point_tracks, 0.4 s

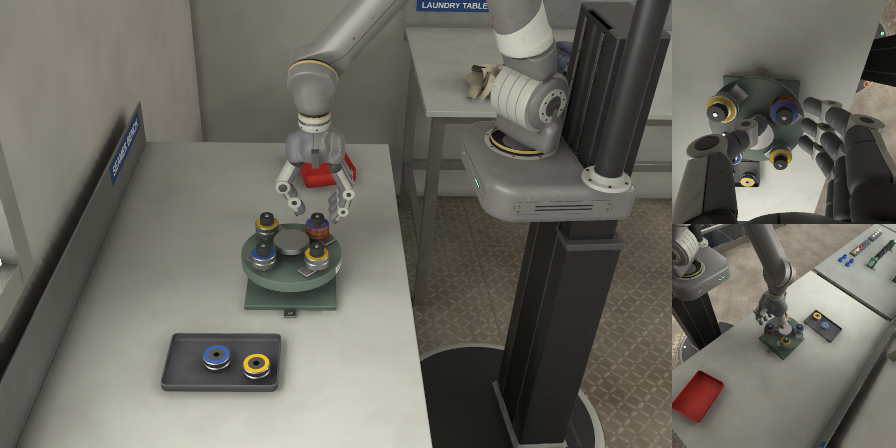R -38 -38 1451, 1 82 57, 100 -2 2, 45, tips 0 -35 176, 30 33 178, 0 33 178, -30 33 178. Camera 949, 2 -82 -57
0: (314.5, 150.6, 1.383)
1: (299.6, 204.1, 1.451)
2: (332.2, 203.4, 1.452)
3: (0.000, -0.035, 0.176)
4: (0.030, 0.033, 0.178)
5: (0.000, 0.033, 0.178)
6: (-0.030, 0.033, 0.178)

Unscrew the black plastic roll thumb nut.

0: (312.2, 157.4, 1.394)
1: (299.8, 208.5, 1.468)
2: (331.1, 212.3, 1.452)
3: (0.000, -0.036, 0.176)
